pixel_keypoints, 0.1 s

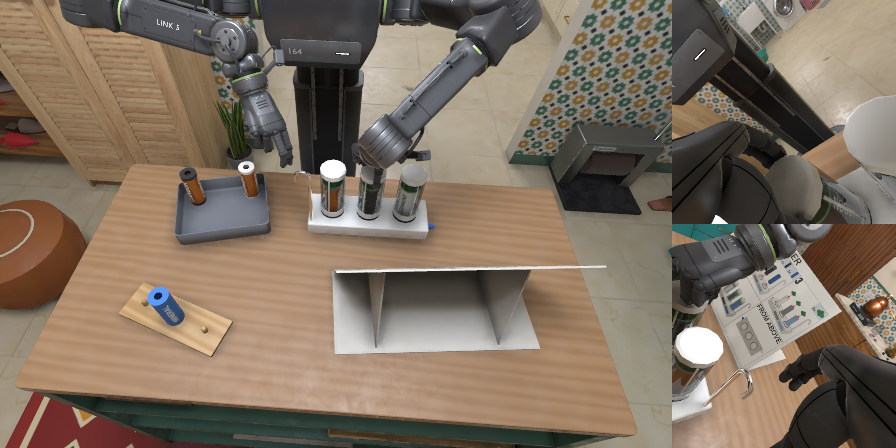R -119 -150 764, -2 59 80, 52 69 -50, 70, tips 13 -2 105, 20 80 106, 6 80 106, -8 34 55, -18 33 50. L 79 -110 834, -2 59 80, 12 80 -59, 49, tips 14 -6 105, 19 -68 105, 5 -67 106, -8 -36 47, -18 -35 43. Base. Camera 775, 2 -59 -80

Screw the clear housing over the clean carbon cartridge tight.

R434310500430366501451409498t500499500i500500500m500500500r500500500l500500500 L541358499538438504533411494t501466493i499517497m500515496r500500500l500500500
